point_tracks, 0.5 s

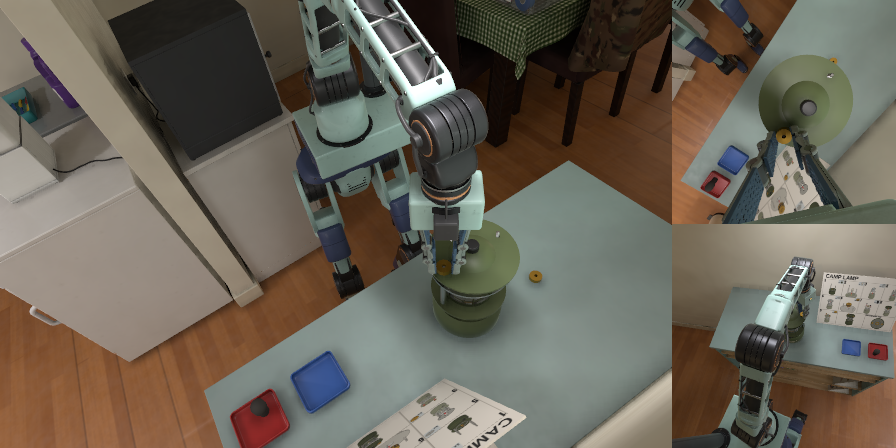R 179 62 682, 19 61 77, 97 -1 -23, 25. Base. Camera 1706, -20 -60 -77
0: (444.0, 214.6, 0.590)
1: (429.1, 260.1, 0.687)
2: (457.0, 260.5, 0.677)
base: (0.000, 0.000, 0.000)

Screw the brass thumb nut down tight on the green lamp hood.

0: (444.6, 215.7, 0.591)
1: (434.8, 254.1, 0.694)
2: (452.5, 268.0, 0.672)
